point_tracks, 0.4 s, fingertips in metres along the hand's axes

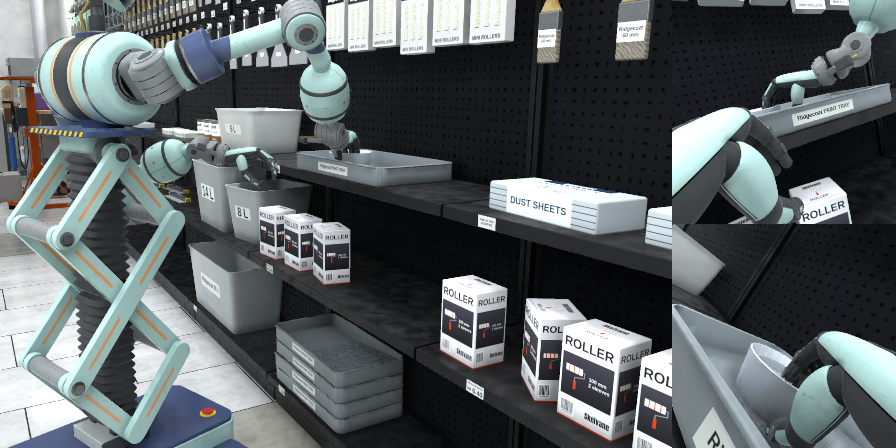R 26 -181 1863, 15 69 70, 27 -71 65, 31, tips 15 25 124, 21 71 125, 4 71 126, -13 71 122. L -202 -132 1835, 59 80 -14, -81 57 -15, 34, tips 15 -22 124, 21 -71 126, 4 -71 125, -12 -72 121. Camera 1008, 0 -98 -21
0: (338.1, 128.0, 1.778)
1: (341.6, 166.6, 1.846)
2: (346.2, 155.2, 1.879)
3 thumb: (0.015, 0.025, 0.124)
4 index: (0.021, 0.071, 0.125)
5 middle: (0.004, 0.071, 0.126)
6 ring: (-0.013, 0.071, 0.122)
10: (241.1, 144.6, 1.852)
11: (257.0, 182.4, 1.831)
12: (272.4, 171.9, 1.839)
13 thumb: (0.015, -0.022, 0.124)
14 index: (0.021, -0.071, 0.126)
15 middle: (0.004, -0.071, 0.125)
16 ring: (-0.012, -0.072, 0.121)

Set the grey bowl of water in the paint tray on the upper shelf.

0: (338.1, 122.0, 1.772)
1: (341.2, 161.9, 1.837)
2: (346.5, 148.9, 1.876)
3 thumb: (0.015, 0.017, 0.125)
6 ring: (-0.012, 0.071, 0.122)
10: (241.2, 144.6, 1.852)
11: (257.1, 182.4, 1.831)
12: (272.5, 171.9, 1.839)
13 thumb: (0.015, -0.021, 0.124)
15 middle: (0.005, -0.071, 0.126)
